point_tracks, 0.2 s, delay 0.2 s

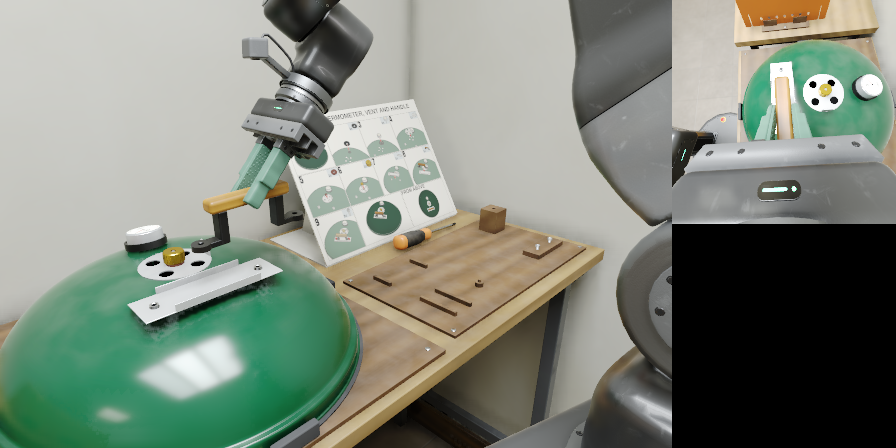R -106 -36 588, -48 87 -13, -67 -26 70, 21. Camera 410, -2 -93 -36
0: (295.4, 109.6, 0.605)
1: (256.5, 196.8, 0.574)
2: (238.0, 189.4, 0.603)

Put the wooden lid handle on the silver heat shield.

0: (284.3, 134.7, 0.602)
1: (239.2, 220.9, 0.577)
2: (230.3, 216.7, 0.592)
